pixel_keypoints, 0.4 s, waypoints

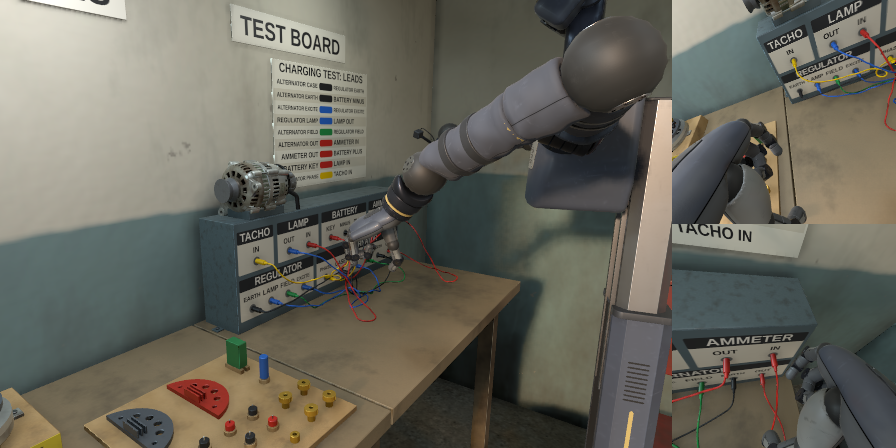R 272 -108 1509, -24 97 -4, -33 -4 94, 42, tips 15 8 117, 15 86 119, 6 44 74, -10 40 66, -22 39 59. L 72 80 854, 8 92 39, 92 8 -38, 42, tips 15 -8 118, 15 -85 118, 6 -44 75, -10 -40 66, -21 -39 59. Base. Camera 496, 0 -98 -21

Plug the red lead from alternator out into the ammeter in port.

R588383464589436476576435462t500500500m499500500r500500500l500500500 L533474500549563501522557499t500500500i500500500m500500500r500500500l500499499
